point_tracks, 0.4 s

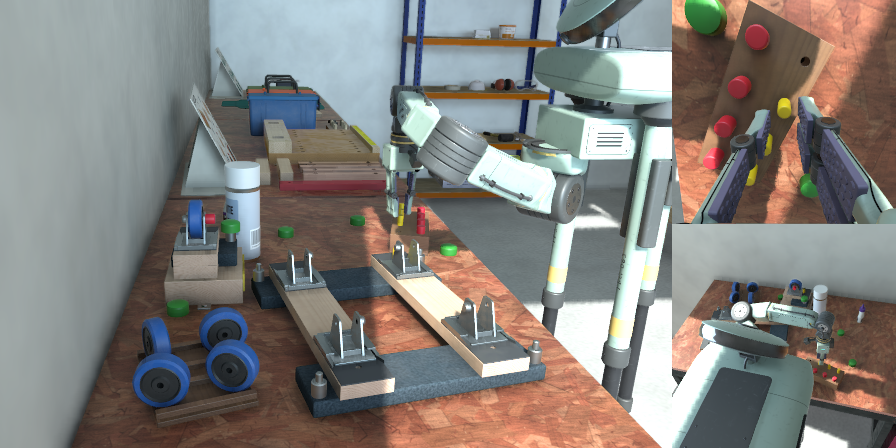R 151 -41 1499, -3 95 31, -95 7 -30, 25. Base. Camera 513, 3 -95 -31
0: (402.4, 155.4, 1.462)
1: (408.1, 205.1, 1.506)
2: (390.3, 206.3, 1.492)
base: (0.000, 0.000, 0.000)

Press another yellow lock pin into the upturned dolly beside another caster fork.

0: (401.8, 161.4, 1.466)
1: (407.5, 210.8, 1.510)
2: (389.7, 212.0, 1.497)
